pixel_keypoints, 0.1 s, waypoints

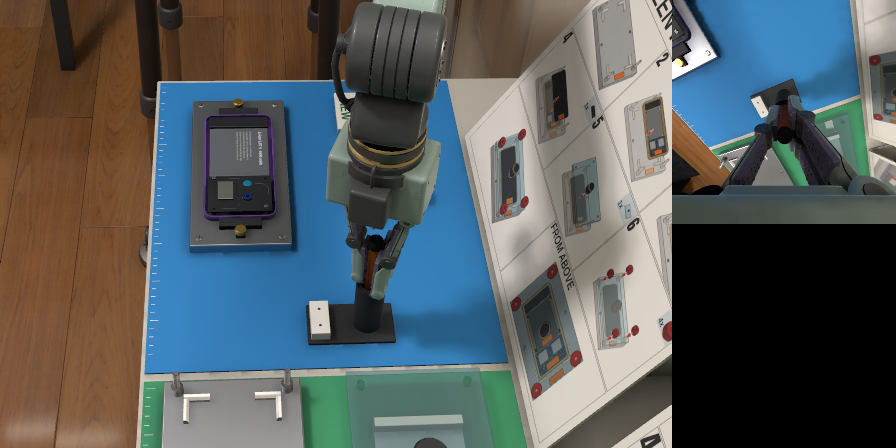R 34 39 1024, -5 69 73, 95 26 -18, 9. Camera 851, 5 -69 -72

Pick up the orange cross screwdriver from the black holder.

R549381477527524478549533479
